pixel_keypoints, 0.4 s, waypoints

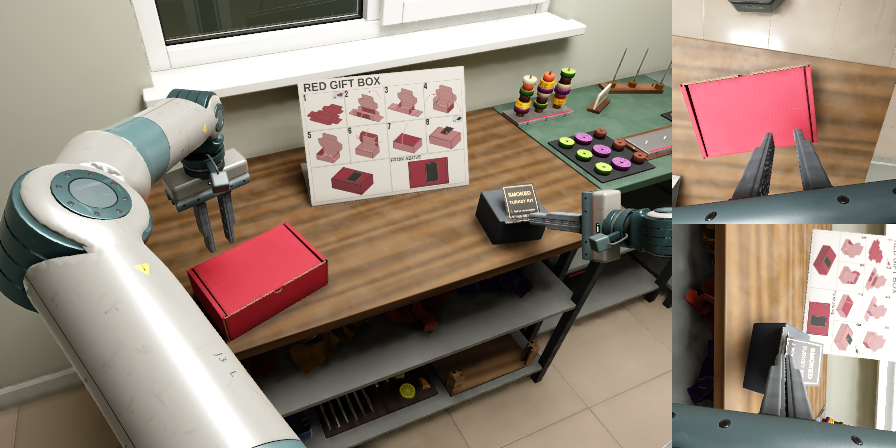R 429 -11 993, -46 -10 89, -9 -98 -15, 0. L -213 29 855, -3 72 69, -79 41 -46, 28. Base. Camera 751, 0 -74 -67

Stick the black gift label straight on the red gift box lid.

R761473452706476457706466458 L373447501 B500500500
